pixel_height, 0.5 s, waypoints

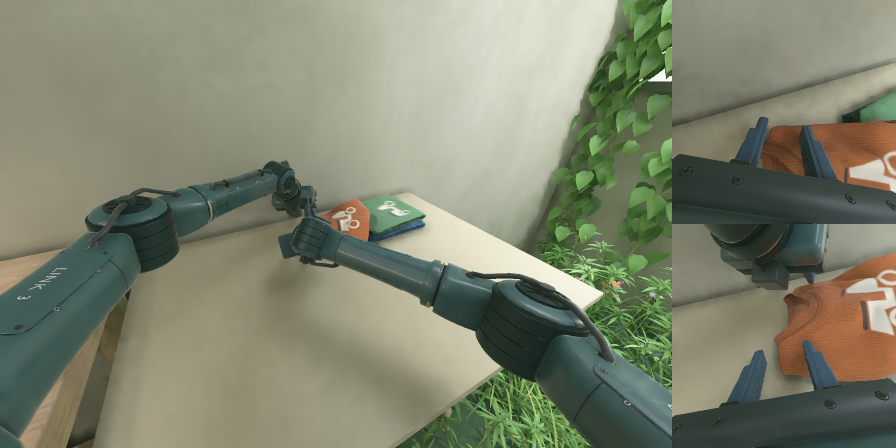R -82 352 524, -22 56 80, 94 -11 33, 45. L -94 356 687, 18 76 63, 98 -14 -11, 39. Base. Head 12 30. Camera 400, 0 50 87, 100 0 0

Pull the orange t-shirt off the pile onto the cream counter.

R304248020 L304219018500500500501 B500500500 E500500
